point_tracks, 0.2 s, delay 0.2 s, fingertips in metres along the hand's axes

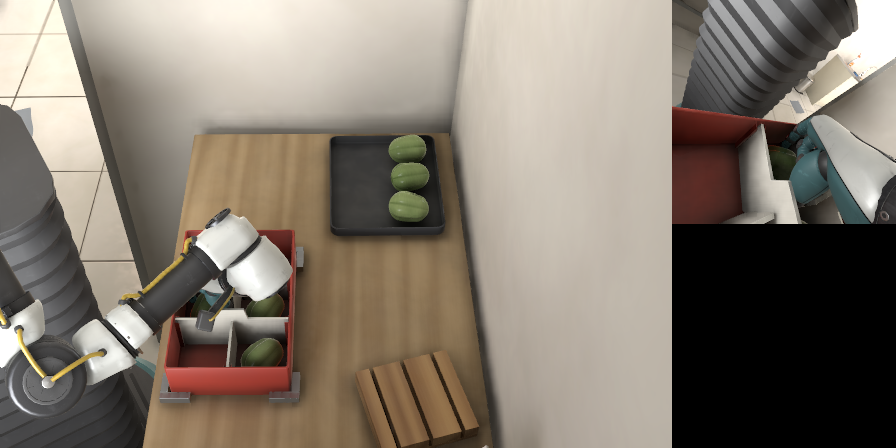R -211 136 1352, -6 58 81, -81 -50 30, 34, tips 14 13 124, 16 79 125, 6 45 63, -11 43 56, -22 42 51. Base. Camera 1140, 0 -67 -74
0: (200.9, 266.3, 1.255)
1: (219.0, 314.7, 1.344)
2: (193.9, 297.3, 1.360)
3 thumb: (0.014, 0.013, 0.124)
4 index: (0.016, 0.079, 0.125)
5 middle: (0.006, 0.045, 0.063)
6 ring: (-0.011, 0.043, 0.056)
7 little: (-0.022, 0.042, 0.051)
base: (0.000, 0.000, 0.000)

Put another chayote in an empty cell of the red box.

0: (199.6, 257.3, 1.239)
1: (218.0, 306.9, 1.328)
2: (192.6, 289.4, 1.345)
3 thumb: (0.013, 0.013, 0.124)
